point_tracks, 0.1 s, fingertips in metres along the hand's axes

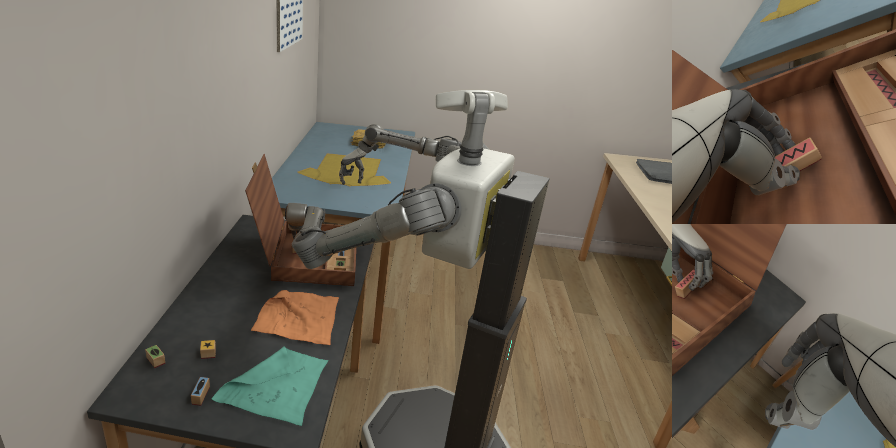R 68 -189 2358, 4 93 35, -100 5 -1, 34, tips 13 16 134, 16 85 135, 7 47 80, -11 43 71. L -127 84 2151, 13 86 49, 21 46 -86, 18, tips 15 -31 134, 25 -65 136, 7 -65 135, -11 -63 132. Base. Camera 1118, 4 -88 -46
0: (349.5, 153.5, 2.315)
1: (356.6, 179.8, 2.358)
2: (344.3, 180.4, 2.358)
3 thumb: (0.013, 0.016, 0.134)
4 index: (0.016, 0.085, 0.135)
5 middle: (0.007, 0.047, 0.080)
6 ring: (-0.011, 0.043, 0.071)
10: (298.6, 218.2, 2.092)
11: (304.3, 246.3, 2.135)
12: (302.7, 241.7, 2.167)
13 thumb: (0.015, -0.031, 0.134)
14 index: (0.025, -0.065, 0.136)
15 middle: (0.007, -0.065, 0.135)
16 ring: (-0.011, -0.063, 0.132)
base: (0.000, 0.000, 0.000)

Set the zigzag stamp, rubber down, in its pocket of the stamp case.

3 thumb: (0.012, 0.016, 0.134)
4 index: (0.017, 0.085, 0.135)
5 middle: (0.007, 0.047, 0.081)
6 ring: (-0.011, 0.043, 0.072)
10: (298.6, 218.3, 2.092)
11: (303.9, 245.3, 2.143)
12: (303.1, 242.9, 2.160)
13 thumb: (0.017, -0.049, 0.129)
14 index: (0.024, -0.058, 0.133)
15 middle: (0.006, -0.059, 0.134)
16 ring: (-0.011, -0.061, 0.131)
